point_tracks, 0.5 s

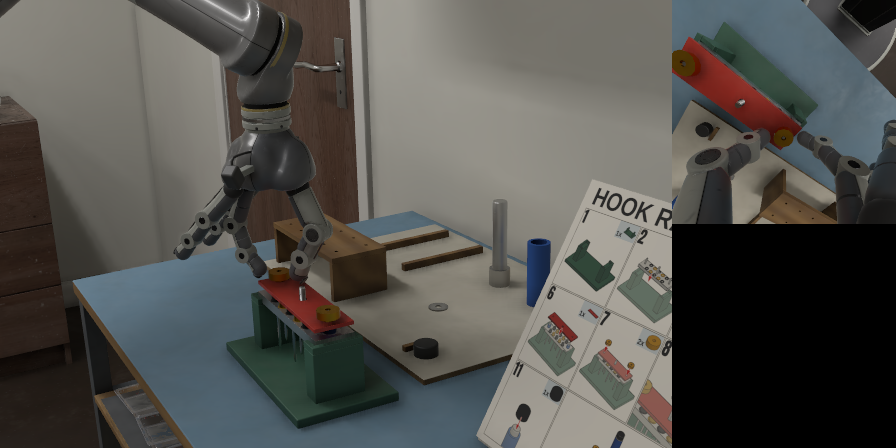R -75 49 1214, 5 95 30, -89 -10 45, 36, tips 0 -31 176, 30 124 157, 0 28 178, -30 124 157. Base. Camera 540, -5 -95 -31
0: (269.5, 170.7, 1.177)
1: (295.3, 264.1, 1.201)
2: (257.8, 259.1, 1.226)
3: (0.000, -0.031, 0.176)
4: (0.030, 0.124, 0.157)
5: (0.000, 0.028, 0.178)
6: (-0.030, 0.124, 0.157)
base: (0.000, 0.000, 0.000)

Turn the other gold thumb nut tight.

0: (269.8, 168.8, 1.176)
1: (298.4, 258.2, 1.214)
2: (254.8, 261.3, 1.211)
4: (0.030, 0.125, 0.157)
5: (0.000, 0.029, 0.178)
6: (-0.030, 0.125, 0.157)
